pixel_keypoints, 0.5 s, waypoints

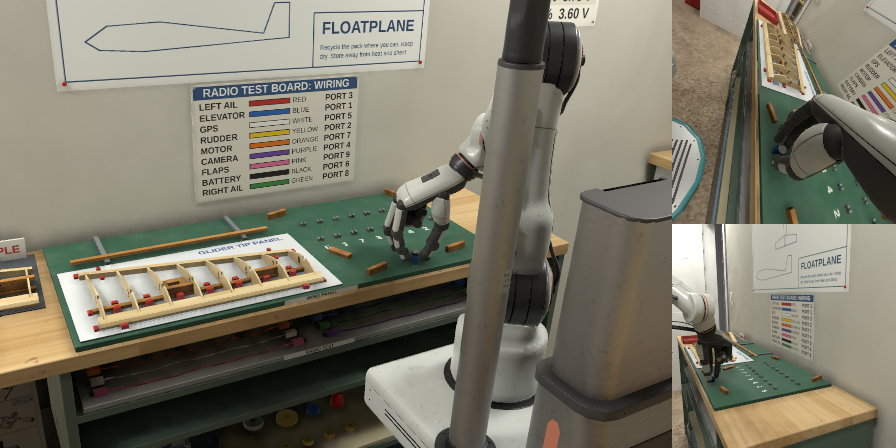R 169 58 1469, -7 91 40, -100 -6 -3, 22, tips 22 45 177, 34 88 178, 9 88 178, -14 57 94, -31 56 84. Camera 669, 4 -92 -40

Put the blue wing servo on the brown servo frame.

R584461500584539500571538500t500508500i500493500m500492500r500500500l500500500
